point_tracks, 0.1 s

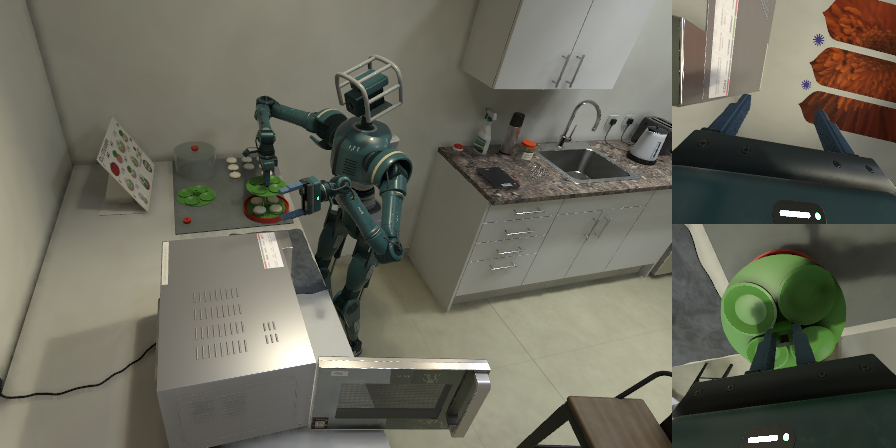R -303 -187 1886, -10 80 59, -31 -59 75, 24. L -159 -60 1323, -83 32 -45, 3 -79 -62, 88. Base. Camera 2056, 11 -80 -59
0: (265.5, 155.7, 1.815)
1: (266.4, 182.8, 1.870)
2: (264.6, 177.6, 1.902)
10: (316.5, 192.1, 1.376)
11: (282.1, 188.8, 1.289)
12: (283.8, 217.5, 1.356)
base: (0.000, 0.000, 0.000)

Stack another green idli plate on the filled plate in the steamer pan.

0: (265.7, 156.2, 1.816)
1: (266.2, 182.4, 1.876)
2: (265.0, 178.9, 1.898)
10: (316.5, 192.1, 1.376)
11: (282.2, 188.8, 1.289)
12: (283.9, 217.5, 1.356)
